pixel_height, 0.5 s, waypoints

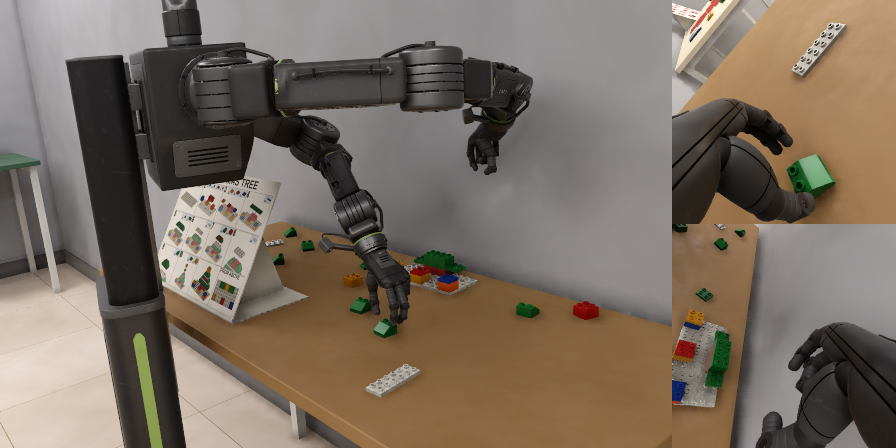R 276 254 1288, 1 100 0, -21 0 98, 28, tips 13 11 90, 13 67 91, 5 37 62, -8 34 55, -18 33 50. L 56 467 1106, 0 100 0, -54 0 84, 46, tips 13 -10 104, 20 -68 105, 6 -69 105, -8 -33 56, -18 -33 49. Base. Camera 506, -2 25 97, 100 8 0

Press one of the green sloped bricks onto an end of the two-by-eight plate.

R481173252t500500500i500500500m500500500r500500500l500500500 L386325015499500499484t500493500i500509500m500510500r500500499l500500500 B500500500
